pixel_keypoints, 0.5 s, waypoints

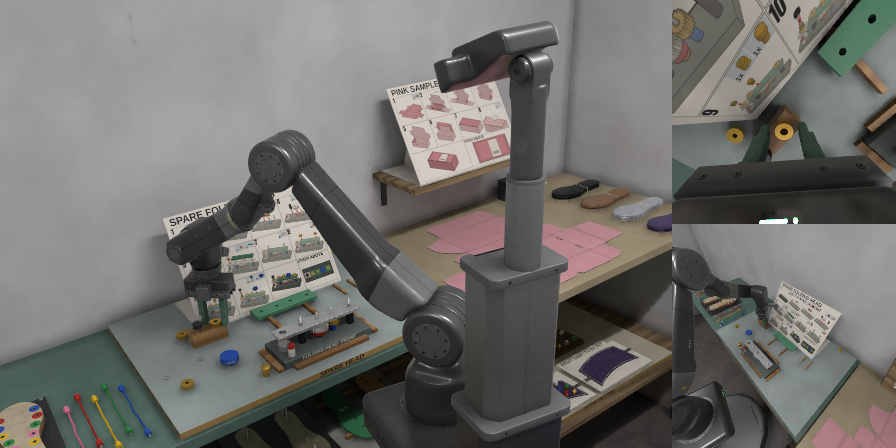R -295 234 1627, 7 92 39, 98 2 -22, 40. Base. Camera 1699, -7 -92 -39

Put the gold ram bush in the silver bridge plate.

R372573498376638496383638501 B500500500
